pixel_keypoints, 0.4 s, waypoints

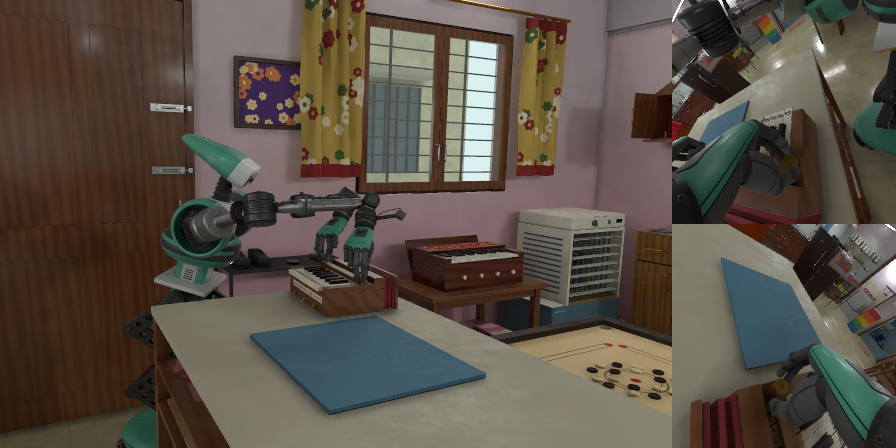R 78 146 1547, -2 99 14, -31 12 -94, 32, tips 15 23 124, 24 71 126, 6 70 125, -10 40 66, -22 39 59. L -32 110 1789, -1 99 12, 63 -9 77, 14, tips 23 -33 124, 24 -64 125, 5 -59 124, -10 -42 57, -22 -42 51. Base. Camera 466, 2 -99 -13

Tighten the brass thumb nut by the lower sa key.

R526513500527571497524576502t500500500i500501500m500500500r500500500l500500500 L489495500491547498486548504t487476490i498516495m501507496r499499499l500500500 B500500500
